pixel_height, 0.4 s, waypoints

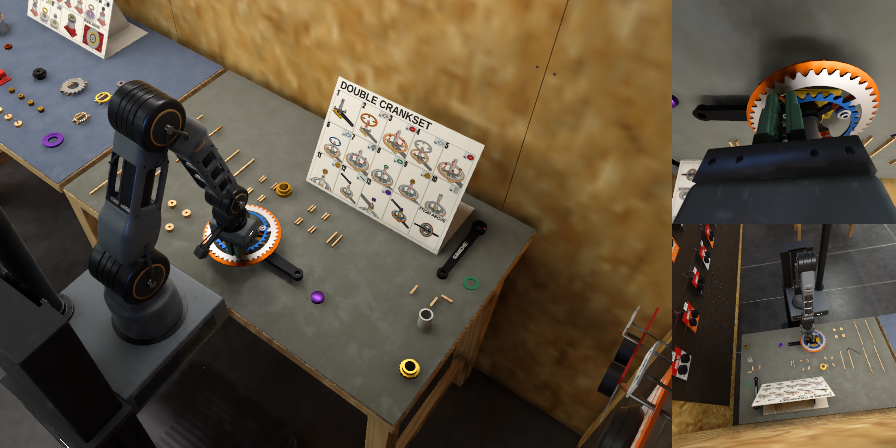R -235 1201 900, 1 100 0, -89 1 45, 8. Base. Camera 1273, 0 78 63, 100 0 0

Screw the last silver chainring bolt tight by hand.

R238247072500492500515 B500500500
